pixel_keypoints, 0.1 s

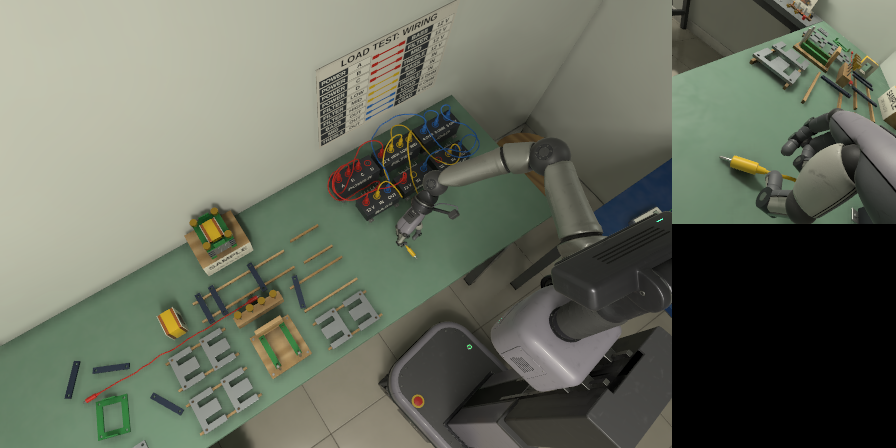R 216 53 1381, 11 63 77, -84 48 -27, 10, tips 14 23 91, 14 56 92, 5 37 62, -8 34 55. Base. Camera 1329, 1 -40 -92

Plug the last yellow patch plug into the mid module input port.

R569491494575521500566533497t500500500i500500500m500500499r500500499 B500500500
